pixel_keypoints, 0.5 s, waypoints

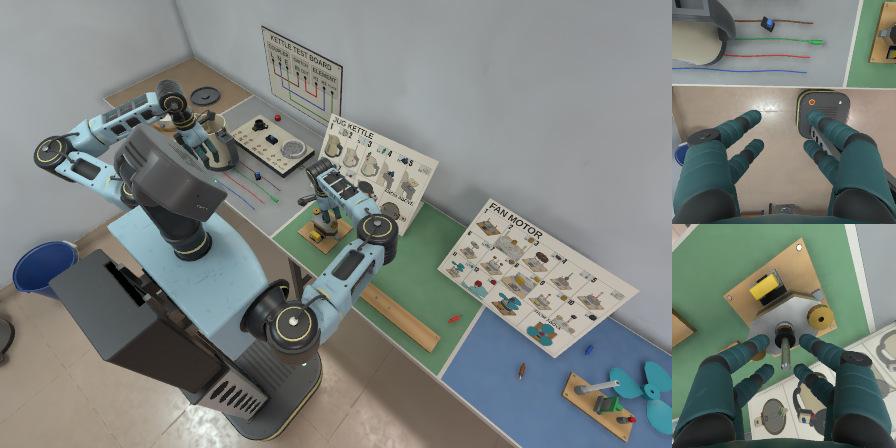R -20 -36 1123, 11 51 85, -32 -79 52, 30, tips 19 -23 131, 19 23 131, -19 19 130, -19 -19 130. L -413 -209 1028, 6 54 84, 77 51 -39, 46, tips 19 31 131, 19 -31 131, -19 -31 131, -19 31 131. Base. Camera 1020, 2 -56 -83

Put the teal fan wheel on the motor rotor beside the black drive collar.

R489445481496489478490466487t500490500i500509500m500514501r500486501 L353356499377408498362392501t500500500i500500500m500500500r500500500 B500500500
